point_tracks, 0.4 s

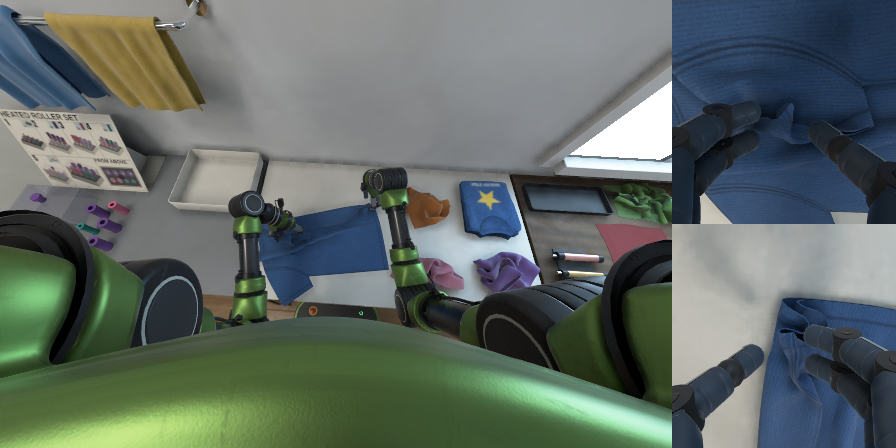R 129 -92 875, 0 41 91, 40 84 -37, 28, tips 0 -23 145, 12 22 146, -12 22 147. L -176 40 821, -1 41 91, 100 -2 2, 33, tips 0 26 146, 12 -25 146, -12 -24 146. Base. Head 3 66. Camera 1600, 0 -41 -91
0: (372.6, 181.6, 0.765)
1: (365.2, 194.5, 0.884)
2: (370.8, 204.3, 0.866)
3: (0.000, -0.023, 0.145)
4: (0.012, 0.022, 0.146)
5: (-0.012, 0.022, 0.147)
10: (279.8, 220.1, 0.711)
11: (294.3, 233.8, 0.821)
12: (279.7, 234.1, 0.820)
13: (0.000, 0.026, 0.146)
14: (0.012, -0.025, 0.146)
15: (-0.012, -0.024, 0.146)
base: (0.000, 0.000, 0.000)
head: (0.049, 1.151)

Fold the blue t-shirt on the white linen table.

0: (372.0, 183.6, 0.776)
1: (364.8, 196.0, 0.894)
2: (370.3, 205.8, 0.876)
4: (0.012, 0.023, 0.146)
5: (-0.012, 0.021, 0.147)
10: (280.9, 221.4, 0.722)
11: (295.1, 234.7, 0.832)
12: (280.6, 235.1, 0.831)
13: (0.000, 0.026, 0.145)
15: (-0.012, -0.025, 0.146)
